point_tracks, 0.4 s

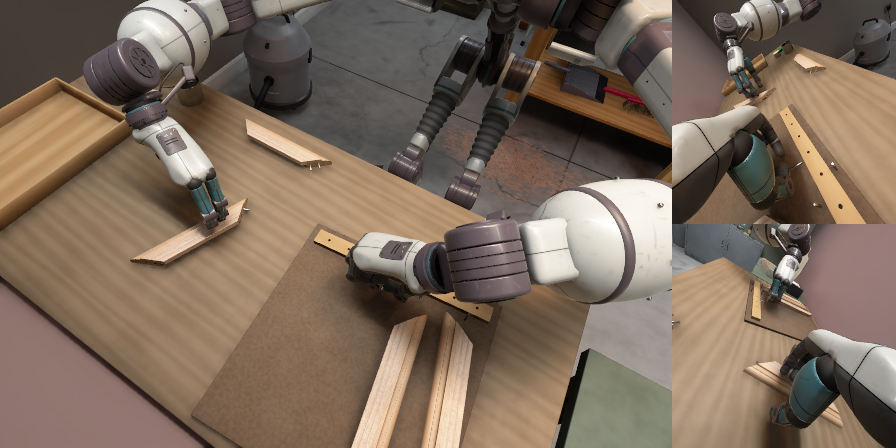R -242 -38 747, 2 63 77, 61 60 -51, 52, tips 21 22 154, 30 94 154, 6 94 154. L 71 104 669, -3 57 82, 86 43 -27, 3, tips 24 -41 134, 27 -75 135, 9 -54 93. Base. Camera 640, 3 -56 -83
0: (185.6, 153.6, 0.654)
1: (197.5, 191.9, 0.765)
2: (214.5, 214.1, 0.728)
3: (0.021, 0.022, 0.154)
4: (0.030, 0.094, 0.154)
5: (0.006, 0.094, 0.154)
10: (387.5, 247.4, 0.571)
11: (383.4, 288.0, 0.666)
12: (371.3, 281.5, 0.672)
13: (0.024, -0.041, 0.134)
14: (0.027, -0.075, 0.135)
15: (0.009, -0.054, 0.093)
base: (0.000, 0.000, 0.000)

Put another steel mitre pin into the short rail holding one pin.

0: (190.3, 169.6, 0.676)
1: (199.6, 200.9, 0.790)
2: (216.5, 224.1, 0.758)
4: (0.029, 0.088, 0.154)
5: (0.005, 0.098, 0.157)
10: (388.4, 251.5, 0.582)
11: (384.6, 290.2, 0.678)
12: (372.7, 284.1, 0.684)
14: (0.026, -0.075, 0.135)
15: (0.009, -0.054, 0.092)
